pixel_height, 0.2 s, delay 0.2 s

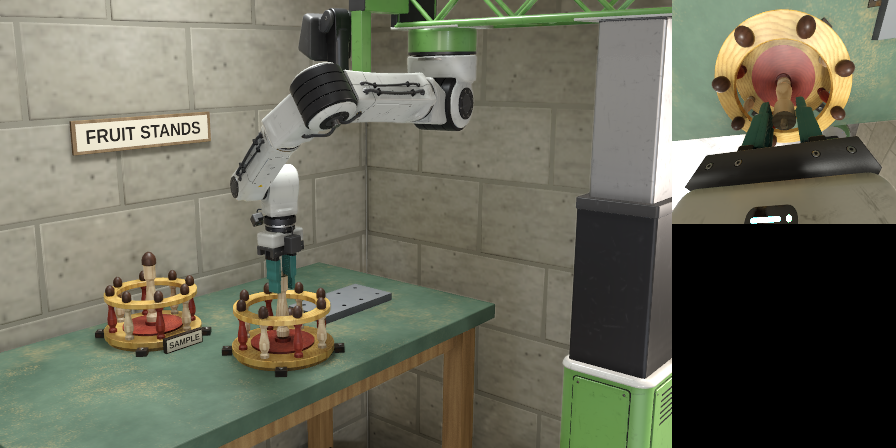R -123 469 1562, 0 100 0, 64 0 77, 34. Base. Camera 625, 0 21 98, 100 1 0

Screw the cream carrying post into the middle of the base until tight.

R281284156500429500500
